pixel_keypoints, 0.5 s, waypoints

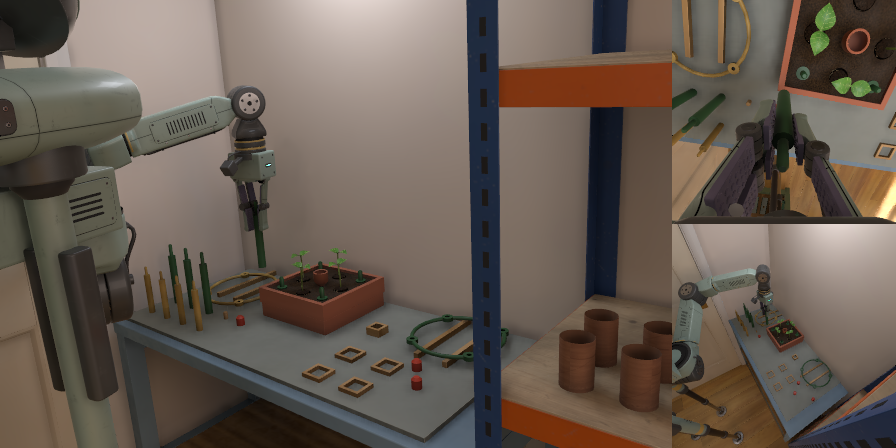R -164 -6 1339, 7 97 25, 85 8 -53, 15. Base. Camera 543, -7 -96 -25

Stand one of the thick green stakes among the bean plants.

R491379496489465495500465498 B500500500
